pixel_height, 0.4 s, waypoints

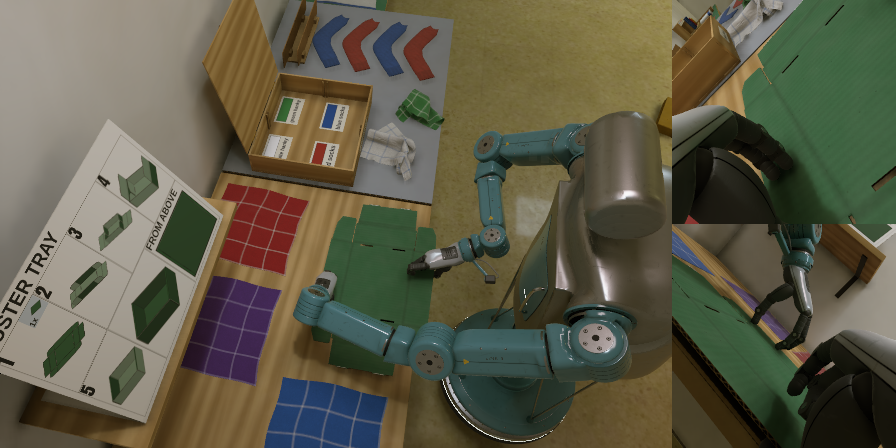R 222 1241 591, -47 88 -5, -88 -47 -11, 26, tips 17 18 106, 17 75 107, 6 44 75. L -25 1239 523, 0 100 1, -17 1 -98, 57, tips 15 -11 124, 21 -83 126, 4 -83 125. Base. Camera 1256, 0 85 52, 100 0 0

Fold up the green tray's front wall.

R417272030500500500499t500500501i500499500m500500500 L327298012500500500498t499498500i500499500m500501501
